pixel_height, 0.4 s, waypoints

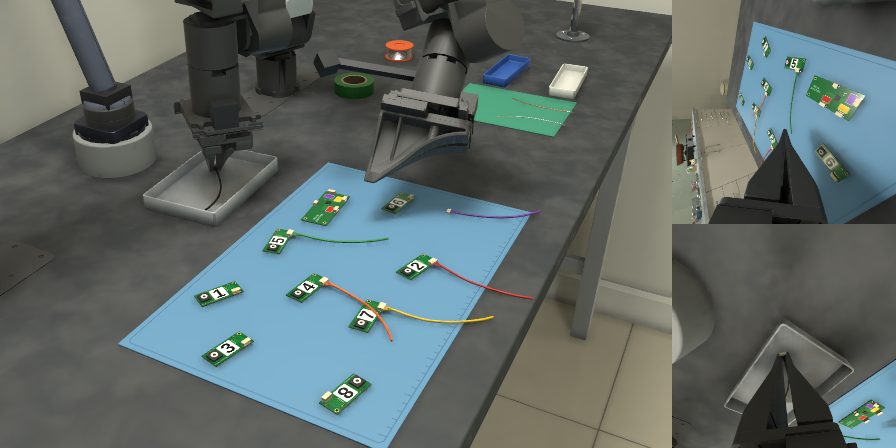R -158 453 862, -2 100 -2, 93 2 36, 8. L 37 409 749, -29 61 -73, 13 79 60, 0. Camera 468, 0 54 84, 100 1 0

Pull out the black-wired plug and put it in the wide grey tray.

R212161014500500500515 L372172059500500500500
